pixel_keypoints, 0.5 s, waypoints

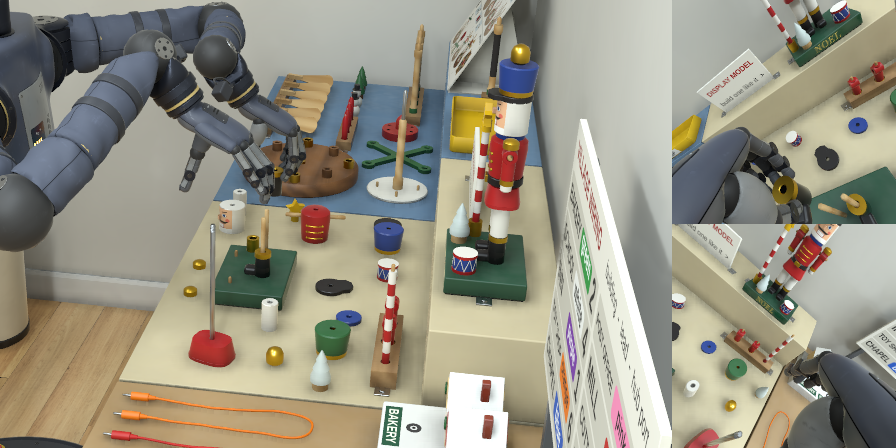R -161 -54 1635, -5 90 42, 100 7 -2, 96, tips 15 -12 123, 21 106 124, 4 106 125, -13 107 122, -28 104 102. L -106 -90 1928, -5 91 42, -100 -4 -4, 21, tips 15 -28 124, 22 -64 126, 4 -65 125, -12 -59 122, -27 -60 109. Base. Camera 953, 5 -90 -42

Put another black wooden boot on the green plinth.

R390328500 L434336499425435498440434501t501488497i499509497m500502499r500501500l500499500
